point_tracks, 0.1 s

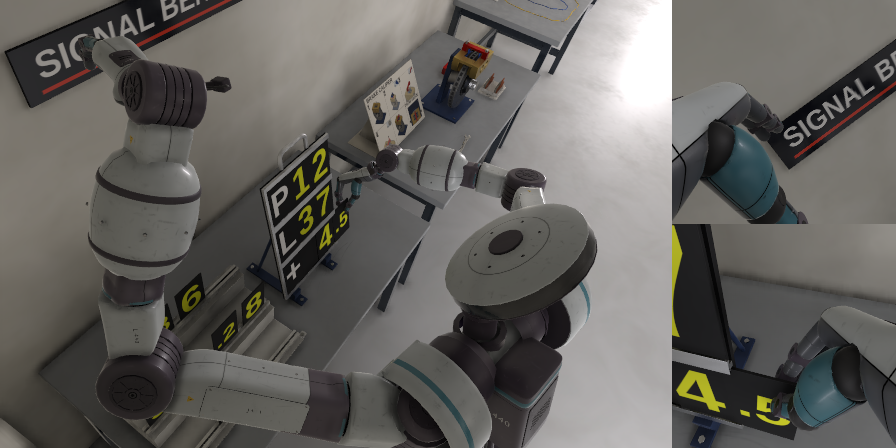R 30 -65 1797, -22 90 37, -81 -38 44, 0, tips 22 47 153, 30 67 155, 6 68 154. L -365 -220 841, -44 25 87, 53 85 3, 119, tips 21 14 152, 30 -130 154, 6 -130 154. Camera 1511, 11 -63 -77
0: (351.0, 174.3, 1.753)
1: (345.6, 206.2, 1.793)
2: (341.1, 204.2, 1.802)
3: (0.022, 0.047, 0.153)
4: (0.030, 0.067, 0.155)
5: (0.006, 0.068, 0.154)
10: (126.0, 56.0, 0.737)
11: (143.2, 128.5, 0.843)
12: (98.8, 59.0, 0.839)
13: (0.021, 0.014, 0.152)
14: (0.030, -0.130, 0.154)
15: (0.006, -0.130, 0.154)

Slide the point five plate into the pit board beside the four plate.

0: (349.4, 175.6, 1.747)
1: (344.0, 207.5, 1.787)
2: (339.5, 205.5, 1.796)
3: (0.024, 0.058, 0.150)
4: (0.030, 0.060, 0.152)
5: (0.006, 0.065, 0.153)
10: (126.0, 56.1, 0.737)
11: (143.2, 128.7, 0.843)
12: (98.8, 59.1, 0.839)
